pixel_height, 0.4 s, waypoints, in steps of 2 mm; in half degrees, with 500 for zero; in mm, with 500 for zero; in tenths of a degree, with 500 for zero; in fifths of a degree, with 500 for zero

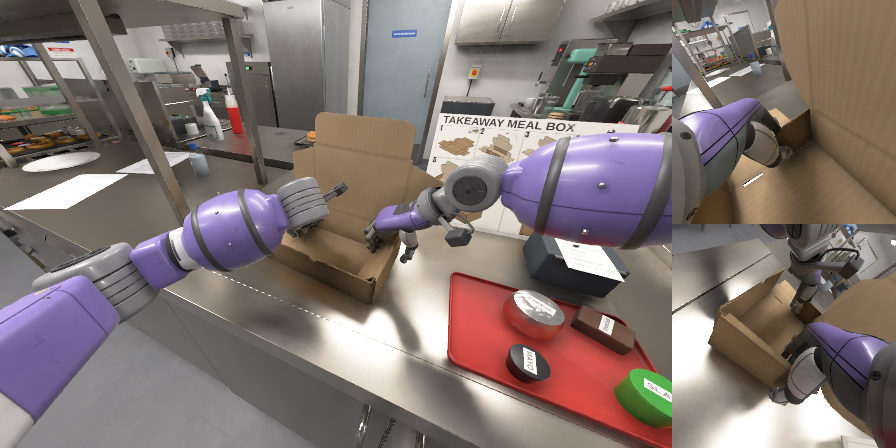R 116 331 357, 8 99 14, -87 0 50, 50, tips 16 17 124, 20 83 125, 4 81 125, -12 79 122. L -85 345 463, 16 93 34, 70 14 -70, 0, tips 16 -43 122, 19 -57 124, 4 -51 123, -12 -52 121. Base. Head 13 36. Camera 1273, 0 58 81, 100 0 0

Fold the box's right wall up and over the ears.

R391259465494500503488t500507500i501493500m500494500r500496499 L302229463499500500500t495468481i501523488m502516489r500499500 B500500500
